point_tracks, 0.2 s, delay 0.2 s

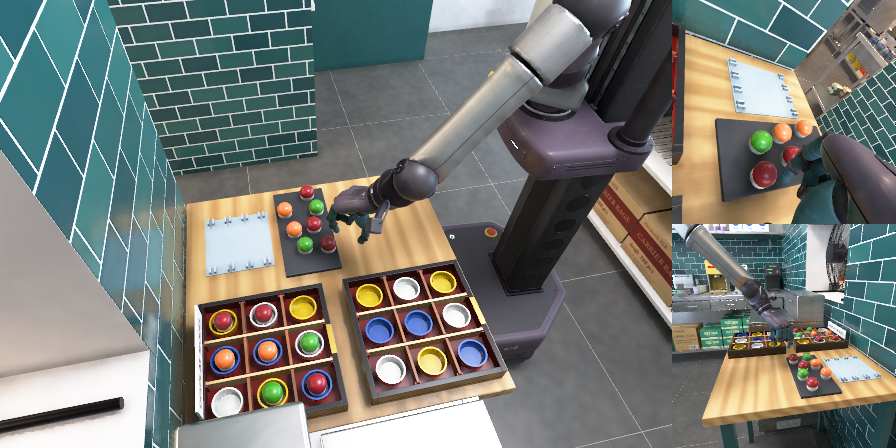R 26 19 958, -2 63 78, -88 -38 29, 28, tips 15 16 124, 15 75 125, 6 44 73, -10 40 65, -21 39 59. Base. Camera 831, 0 -64 -77
0: (349.7, 193.7, 0.865)
1: (357.3, 236.5, 0.951)
2: (337.3, 227.8, 0.965)
3: (0.015, 0.016, 0.124)
4: (0.015, 0.075, 0.125)
5: (0.006, 0.044, 0.073)
6: (-0.010, 0.040, 0.065)
7: (-0.021, 0.039, 0.059)
base: (0.000, 0.000, 0.000)

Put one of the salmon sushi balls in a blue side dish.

0: (299.8, 178.4, 0.897)
1: (311.5, 221.1, 0.984)
2: (291.1, 212.8, 0.997)
3: (0.015, 0.015, 0.124)
4: (0.015, 0.078, 0.125)
5: (0.006, 0.044, 0.074)
6: (-0.010, 0.040, 0.066)
7: (-0.021, 0.039, 0.060)
